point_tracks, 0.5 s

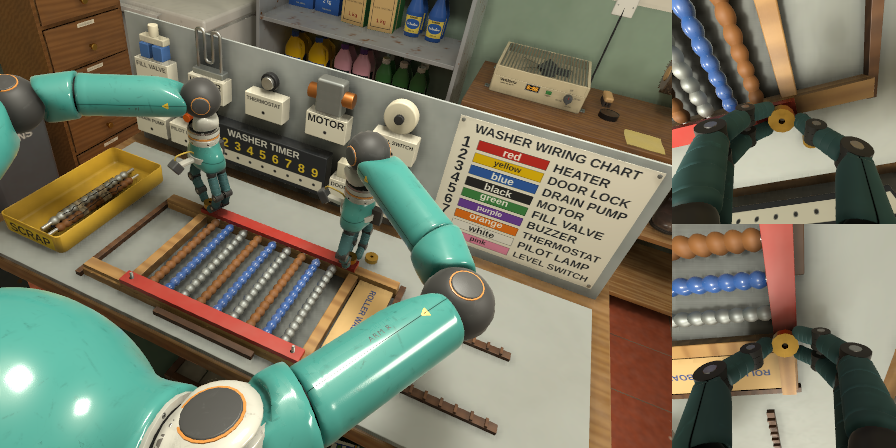R 28 62 939, -11 77 63, 43 -54 72, 18, tips 0 -19 145, 12 16 146, -12 17 146. L -269 -51 1022, -10 76 64, -74 -48 46, 19, tips 0 18 145, 12 -18 146, -12 -18 146. Base. Camera 710, 11 -76 -64
0: (357.7, 206.5, 0.863)
1: (345.1, 260.6, 0.926)
2: (353.2, 249.2, 0.953)
3: (0.000, -0.019, 0.145)
4: (0.012, 0.016, 0.146)
5: (-0.012, 0.017, 0.146)
10: (204.4, 150.8, 0.945)
11: (203.0, 195.0, 1.031)
12: (214.3, 203.4, 1.013)
13: (0.000, 0.018, 0.145)
14: (0.012, -0.018, 0.146)
15: (-0.012, -0.018, 0.146)
base: (0.000, 0.000, 0.000)

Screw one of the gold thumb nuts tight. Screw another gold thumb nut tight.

0: (357.6, 205.8, 0.865)
1: (342.9, 253.3, 0.941)
2: (354.8, 254.9, 0.941)
3: (0.000, -0.008, 0.141)
4: (0.012, 0.008, 0.143)
5: (-0.012, 0.007, 0.143)
10: (205.2, 151.1, 0.945)
11: (212.0, 196.3, 1.031)
12: (206.0, 202.3, 1.013)
13: (0.000, 0.005, 0.140)
14: (0.012, -0.009, 0.143)
15: (-0.012, -0.008, 0.143)
